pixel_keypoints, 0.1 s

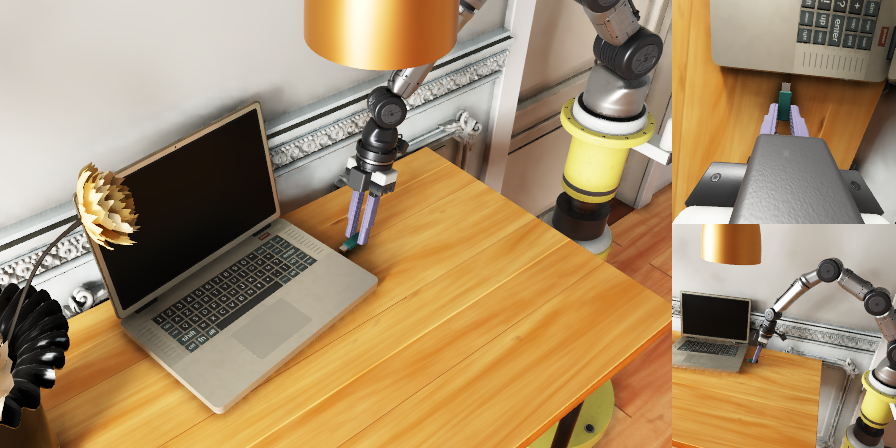R 38 17 1278, -18 86 48, -74 -44 51, 17. Camera 1628, 0 -76 -65

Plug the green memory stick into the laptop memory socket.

R531427497521521500512513493
